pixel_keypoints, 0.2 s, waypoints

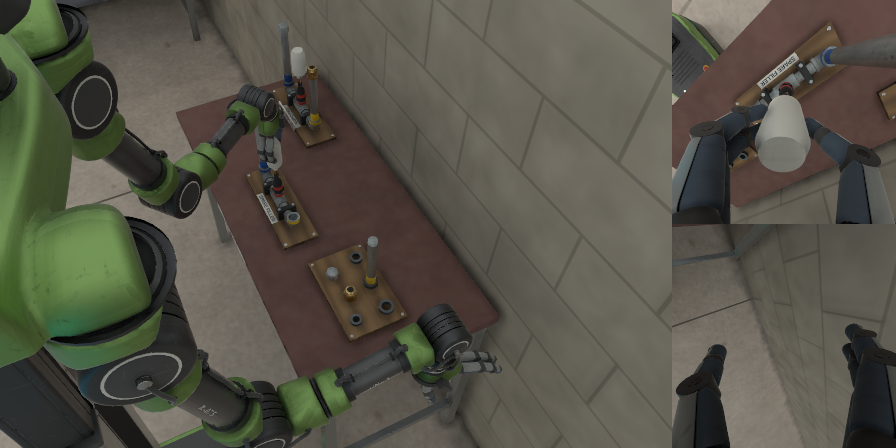R 250 313 1187, 55 41 72, 79 -54 -29, 126, tips 0 -75 146, 12 74 147, -12 74 147. L -175 -201 1661, 0 66 76, 29 -72 63, 36, tips 0 28 145, 12 -25 146, -12 -25 146. Base. Camera 2129, -1 -63 -78

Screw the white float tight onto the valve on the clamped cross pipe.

R598711500i500500500m500500500 L433341500439384497434398502t500494499i500504499m500504499 B500500500
